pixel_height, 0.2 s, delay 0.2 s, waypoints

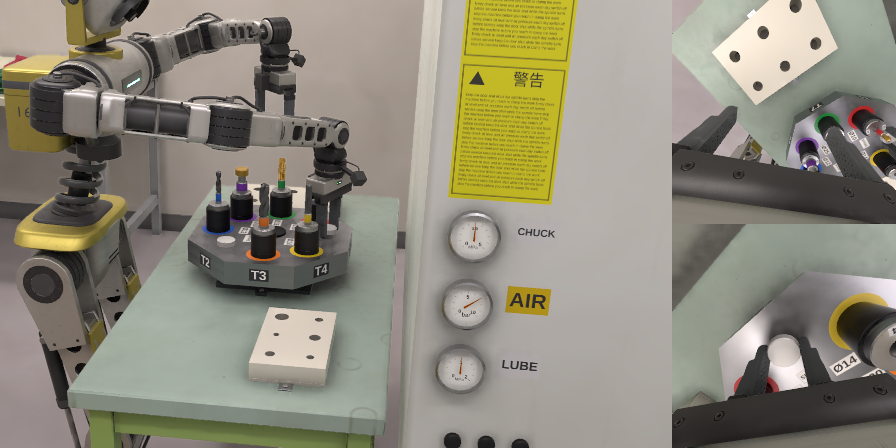R 13 660 1698, 1 100 0, -53 1 -85, 36. L -124 499 1976, 1 100 0, 60 0 -80, 110. Base. Camera 767, 2 36 93, 100 -5 0

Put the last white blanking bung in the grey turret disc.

R326236085500500502464 L274119266500500500500 B500500500
